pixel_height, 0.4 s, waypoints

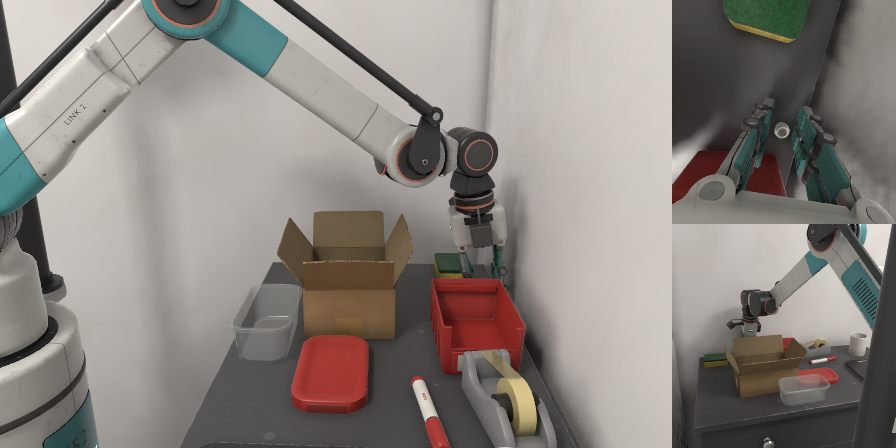R 252 397 882, 18 98 5, 98 -18 -8, 31. Camera 425, -1 29 96, 100 2 0

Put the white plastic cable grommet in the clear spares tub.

R484290028500500500484
